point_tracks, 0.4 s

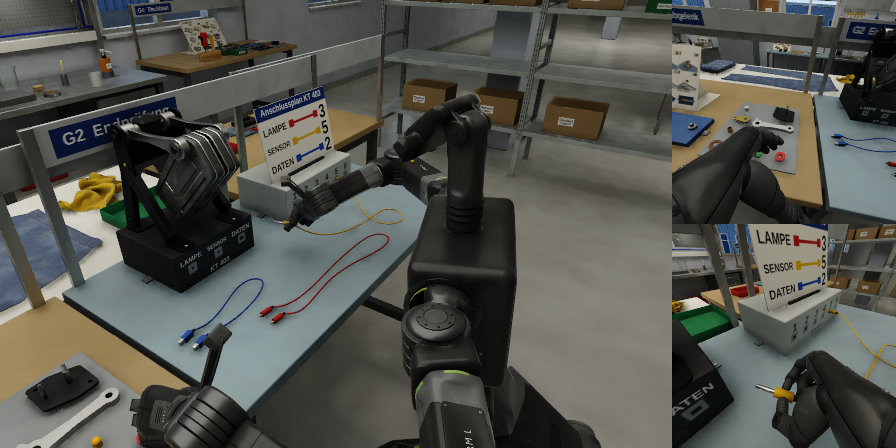R -142 8 1352, -57 66 49, 17 -49 86, 2, tips 18 34 106, 19 57 108, 6 45 63, -10 43 56, -22 42 51. L -223 271 704, 9 34 93, 99 6 -12, 96, tips 15 12 123, 21 -106 124, 4 -106 125, -13 -107 122, -28 -104 102. Base. Camera 757, 0 -87 -50
0: (308.7, 197.5, 1.293)
1: (285.3, 227.5, 1.342)
2: (287.2, 223.8, 1.361)
3: (0.018, 0.034, 0.106)
4: (0.019, 0.057, 0.108)
5: (0.006, 0.045, 0.063)
6: (-0.010, 0.043, 0.056)
7: (-0.022, 0.042, 0.051)
10: (152.6, 402.2, 0.592)
11: (225.4, 405.1, 0.698)
12: (152.8, 396.6, 0.711)
13: (0.015, 0.012, 0.123)
14: (0.021, -0.106, 0.124)
15: (0.004, -0.106, 0.125)
16: (-0.013, -0.107, 0.122)
17: (-0.028, -0.104, 0.102)
base: (0.000, 0.000, 0.000)

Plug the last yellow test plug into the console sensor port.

0: (277.2, 218.0, 1.199)
1: (256.7, 247.6, 1.262)
2: (260.3, 243.9, 1.278)
3: (0.019, 0.043, 0.101)
4: (0.021, 0.048, 0.103)
6: (-0.010, 0.044, 0.056)
7: (-0.021, 0.041, 0.052)
10: (151.7, 403.1, 0.592)
11: (224.7, 405.8, 0.697)
12: (152.1, 397.3, 0.711)
